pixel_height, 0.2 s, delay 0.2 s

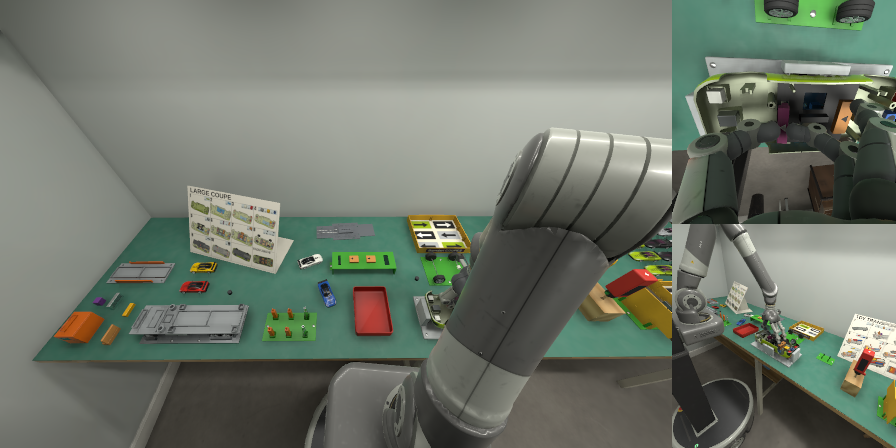R 415 716 332, 10 99 -5, 100 -10 0, 6, tips 0 -17 158, 30 95 176, 0 13 160, -30 95 176. Base. Camera 812, 0 71 70, 100 0 0

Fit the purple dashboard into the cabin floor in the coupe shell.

R459305091500500500494t500508496i500500500m500490495r500500500 B500500500
